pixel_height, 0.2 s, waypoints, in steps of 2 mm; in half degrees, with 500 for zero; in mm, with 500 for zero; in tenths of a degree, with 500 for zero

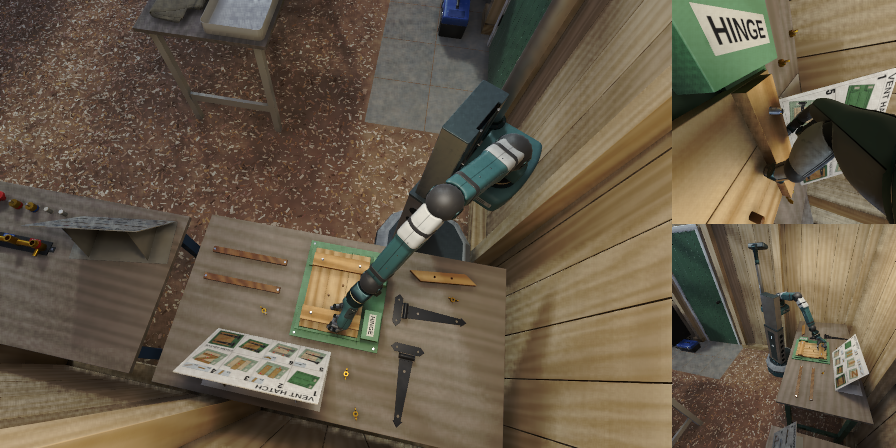R -28 1308 184, -58 80 13, -19 1 -98, 34, tips 13 13 124, 14 78 125, 6 45 63. Base. Camera 2198, -1 92 38, 100 1 0

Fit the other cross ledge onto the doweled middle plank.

R330317445500500500510t501494500i501509500m500499506 B500500500
